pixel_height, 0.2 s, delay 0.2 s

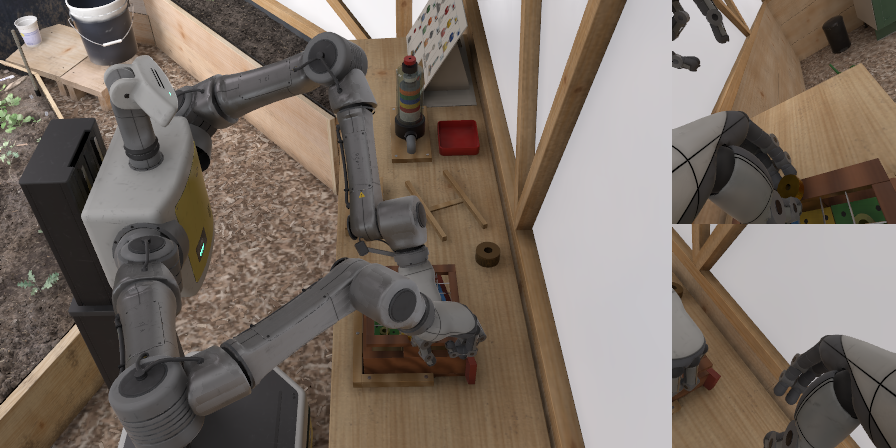R 113 994 731, 0 100 0, 95 0 32, 38, tips 14 23 134, 26 77 135, 7 78 135, -11 43 71. L 75 1132 883, 0 100 1, -29 -1 96, 18, tips 16 -33 134, 25 -68 135, 6 -65 134, -11 -44 69. Base. Camera 1268, -5 69 73, 100 7 0

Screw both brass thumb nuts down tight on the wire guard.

R446352273500500500499t500500500i500500500m500500500r500500500 L415331136500506500484t502472490i498515495m500511496r500499495 B500500500
